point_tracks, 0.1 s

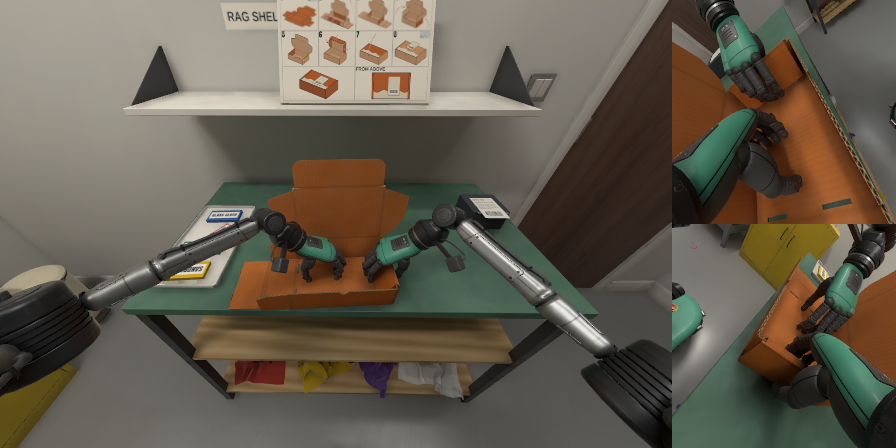R 133 140 589, 0 73 68, -100 1 -1, 41, tips 15 32 125, 21 88 125, 4 88 125, -13 84 121, -28 78 109. L -34 140 595, 0 76 65, -98 12 -14, 57, tips 15 -10 124, 21 -82 125, 4 -82 125, -13 -82 121, -27 -84 109. Base. Head 0 33. Camera 1321, 0 -78 -63
0: (394.0, 245.8, 0.507)
1: (397.3, 276.0, 0.589)
2: (374.1, 276.2, 0.589)
3: (0.015, 0.032, 0.125)
4: (0.021, 0.088, 0.125)
5: (0.004, 0.088, 0.125)
6: (-0.013, 0.084, 0.121)
7: (-0.028, 0.078, 0.109)
10: (320.2, 243.9, 0.517)
11: (307.7, 277.9, 0.589)
12: (336.5, 273.4, 0.600)
13: (0.015, -0.010, 0.124)
14: (0.021, -0.082, 0.125)
15: (0.004, -0.082, 0.125)
16: (-0.013, -0.082, 0.121)
17: (-0.027, -0.084, 0.109)
base: (0.000, 0.000, 0.000)
head: (0.000, 0.574)

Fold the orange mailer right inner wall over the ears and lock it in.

0: (394.9, 245.5, 0.509)
1: (397.6, 275.7, 0.591)
2: (375.4, 275.9, 0.591)
3: (0.015, 0.035, 0.125)
5: (0.004, 0.087, 0.125)
6: (-0.013, 0.084, 0.122)
7: (-0.027, 0.078, 0.109)
10: (319.0, 247.7, 0.525)
11: (307.6, 280.9, 0.597)
12: (334.8, 276.6, 0.607)
13: (0.015, -0.014, 0.125)
14: (0.020, -0.082, 0.126)
15: (0.004, -0.081, 0.125)
